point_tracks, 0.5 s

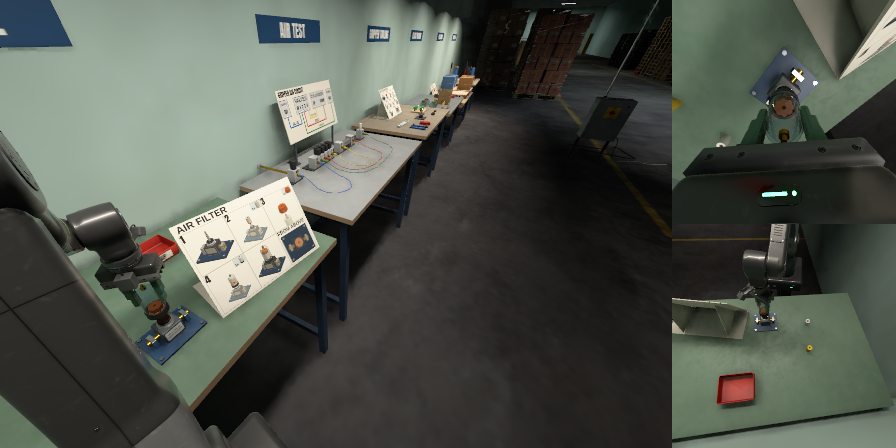R -463 184 638, 0 81 58, 96 -17 24, 46. Base. Camera 677, 0 -81 -58
0: (125.9, 261.8, 0.568)
1: (133.5, 300.1, 0.630)
2: (163.6, 293.8, 0.646)
base: (0.000, 0.000, 0.000)

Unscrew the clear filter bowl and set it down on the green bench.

0: (117.2, 249.7, 0.546)
1: (130.0, 287.3, 0.616)
2: (153.5, 287.4, 0.616)
